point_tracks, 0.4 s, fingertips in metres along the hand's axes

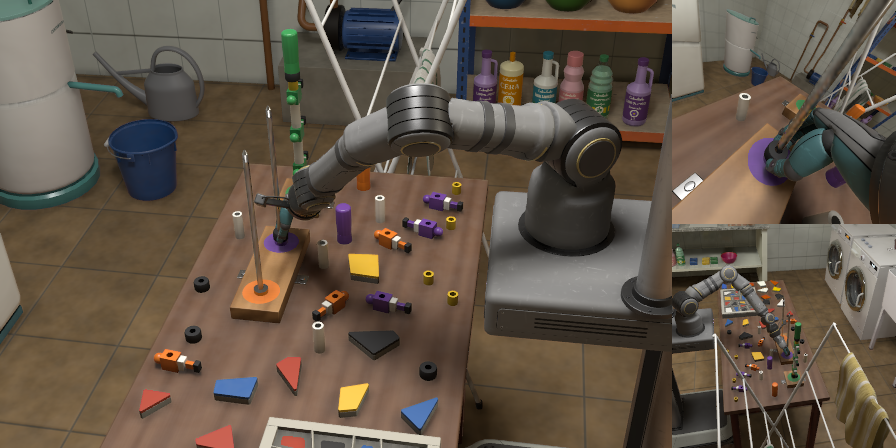R -102 15 1739, -32 75 57, 6 -59 81, 21, tips 13 21 104, 20 55 106, 5 55 105. Base. Camera 1069, -4 -81 -58
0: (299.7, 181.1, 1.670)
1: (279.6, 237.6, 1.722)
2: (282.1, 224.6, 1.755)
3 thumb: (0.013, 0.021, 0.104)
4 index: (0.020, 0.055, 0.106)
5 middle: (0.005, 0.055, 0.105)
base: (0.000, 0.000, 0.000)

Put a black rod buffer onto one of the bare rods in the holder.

0: (308.9, 177.3, 1.663)
1: (288.2, 235.2, 1.713)
2: (290.9, 220.0, 1.752)
3 thumb: (0.013, 0.017, 0.104)
4 index: (0.020, 0.060, 0.106)
5 middle: (0.005, 0.058, 0.105)
